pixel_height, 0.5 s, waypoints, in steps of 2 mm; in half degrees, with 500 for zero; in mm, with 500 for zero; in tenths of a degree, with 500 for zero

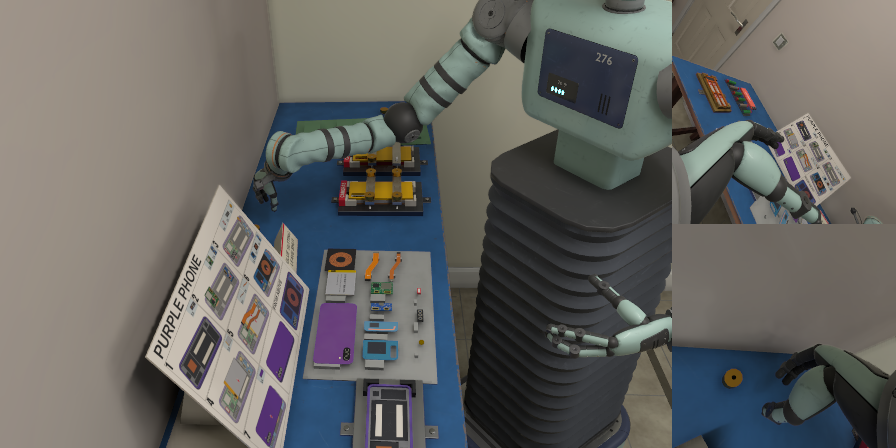R -200 804 1195, 1 100 1, -58 0 81, 33, tips 12 16 105, 20 62 105, 6 62 105. L 290 580 587, -69 -6 72, 70 -29 65, 81, tips 13 10 103, 18 -89 104, 3 -89 105. Base. Camera 1688, -3 59 81, 100 5 0

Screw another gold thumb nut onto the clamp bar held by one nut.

R252217431499490501499t500500500i500500500m500500500 L574305554500500500500 B500500500
